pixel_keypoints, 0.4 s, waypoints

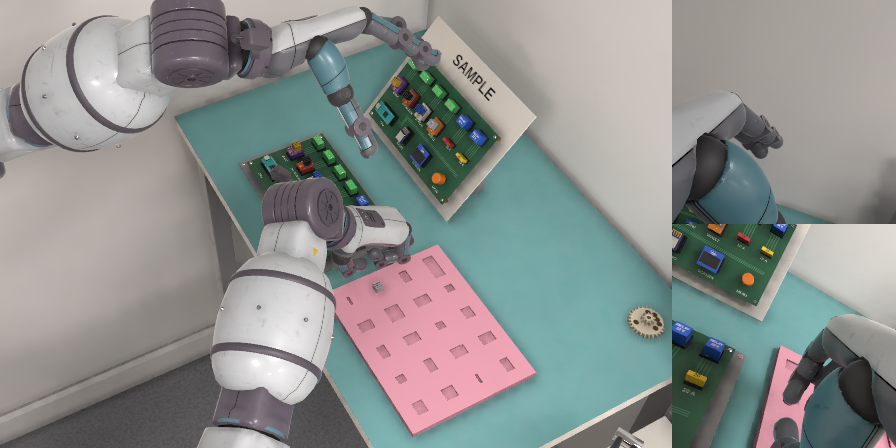R 57 65 1401, 0 60 80, 93 -29 22, 6, tips 24 39 133, 26 77 136, 9 55 93. L 70 -148 1060, 70 63 34, -51 78 -37, 119, tips 21 14 152, 30 -130 154, 6 -130 154. Base. Camera 1988, 0 -64 -77

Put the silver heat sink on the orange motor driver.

R546520500534593500552584500t500500500i500500501m500500499 L486203501t500500500i500500500m500500500 B501500500
